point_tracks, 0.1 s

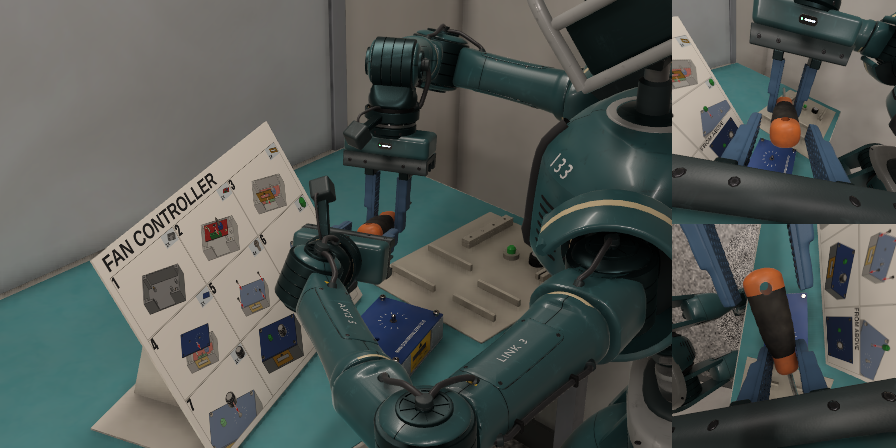R 66 -5 1467, -4 94 33, -94 -14 30, 27. L 40 13 1401, 33 -22 92, 94 16 -31, 50. Base. Camera 1783, -2 -87 -49
0: (390.1, 130.2, 1.427)
1: (402.3, 221.7, 1.460)
2: (368.2, 216.5, 1.474)
10: (335.1, 257.8, 1.291)
11: (394.1, 238.1, 1.390)
12: (340.8, 229.1, 1.412)
base: (0.000, 0.000, 0.000)

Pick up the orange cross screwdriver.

0: (389.9, 130.1, 1.427)
1: (392.3, 220.1, 1.464)
2: (377.7, 217.9, 1.470)
10: (341.9, 253.6, 1.311)
11: (399.6, 234.5, 1.410)
12: (347.0, 225.7, 1.431)
